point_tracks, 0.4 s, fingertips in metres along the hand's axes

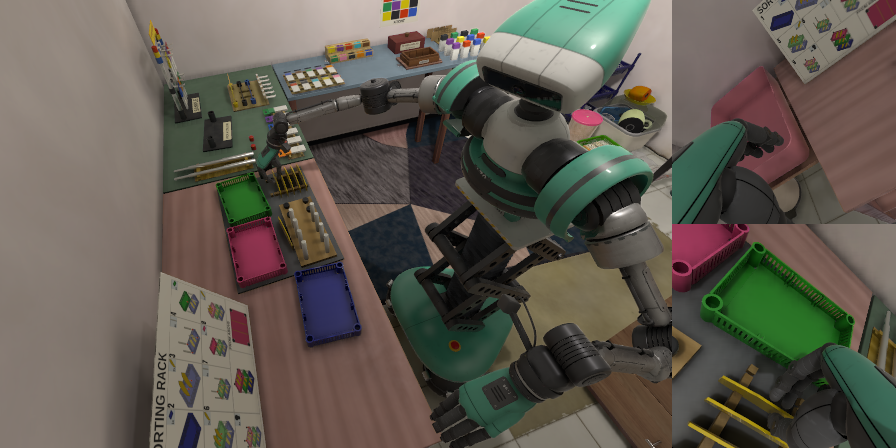R -230 -174 1286, 24 57 78, -91 42 -3, 10, tips 15 34 124, 24 59 125, 7 59 125, -10 40 66, -21 39 59. L 230 322 598, 4 65 76, 94 -28 19, 96, tips 15 12 123, 21 -106 124, 4 -106 125, -13 -107 122, -28 -104 102. Base. Camera 907, -4 -65 -76
0: (261.4, 153.8, 1.192)
1: (278.0, 175.4, 1.287)
2: (270.8, 178.6, 1.286)
3 thumb: (0.015, 0.034, 0.124)
4 index: (0.024, 0.059, 0.125)
5 middle: (0.007, 0.059, 0.125)
6 ring: (-0.010, 0.040, 0.066)
7 little: (-0.021, 0.039, 0.059)
10: (485.5, 386.4, 0.507)
11: (493.3, 393.0, 0.609)
12: (436.3, 418.6, 0.587)
13 thumb: (0.015, 0.012, 0.123)
14 index: (0.021, -0.106, 0.124)
15 middle: (0.004, -0.106, 0.125)
16 ring: (-0.013, -0.107, 0.122)
17 little: (-0.028, -0.104, 0.102)
base: (0.000, 0.000, 0.000)

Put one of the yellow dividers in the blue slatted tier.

0: (262.0, 156.3, 1.201)
1: (278.4, 177.6, 1.295)
2: (271.3, 180.8, 1.294)
7 little: (-0.021, 0.039, 0.060)
10: (485.7, 386.4, 0.506)
11: (493.4, 393.0, 0.609)
12: (436.4, 418.5, 0.587)
